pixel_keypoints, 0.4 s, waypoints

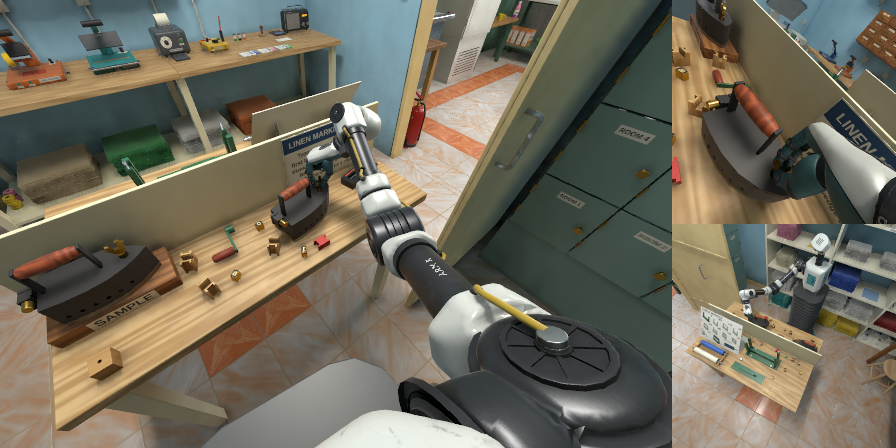R -53 -125 776, -9 72 69, -96 -24 13, 2, tips 15 37 124, 24 53 125, 6 55 125, -10 40 62, -21 39 56. Base. Head -29 47. Camera 613, 1 -66 -75

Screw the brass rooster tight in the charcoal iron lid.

R483383500483439499480436502t503523490i497488494m500488494r500500496l500501497 B500500500
